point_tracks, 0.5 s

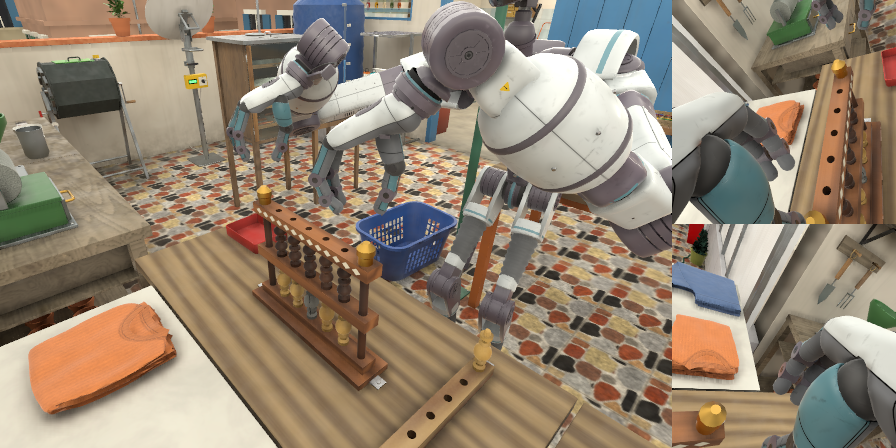R -163 -156 854, -13 90 42, -97 -3 -23, 45, tips 22 25 153, 34 91 155, 9 90 154. L 36 -36 603, 0 87 49, 97 11 -20, 44, tips 21 -26 153, 34 -91 155, 9 -90 154. Base. Camera 623, 0 -87 -49
0: (262.7, 93.7, 0.803)
1: (274.9, 152.1, 0.862)
2: (244.6, 149.9, 0.847)
3: (0.022, 0.025, 0.153)
4: (0.034, 0.091, 0.155)
5: (0.009, 0.090, 0.154)
10: (360.6, 121.3, 0.544)
11: (379.1, 201.8, 0.596)
12: (337.7, 197.5, 0.609)
13: (0.021, -0.026, 0.153)
14: (0.034, -0.091, 0.155)
15: (0.009, -0.090, 0.154)
base: (0.000, 0.000, 0.000)

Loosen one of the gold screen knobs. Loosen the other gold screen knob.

0: (255.6, 93.7, 0.738)
1: (276.6, 155.0, 0.798)
2: (244.1, 155.1, 0.794)
5: (0.009, 0.091, 0.154)
10: (366.3, 126.5, 0.538)
11: (384.1, 208.4, 0.587)
12: (343.2, 202.1, 0.606)
13: (0.021, -0.025, 0.153)
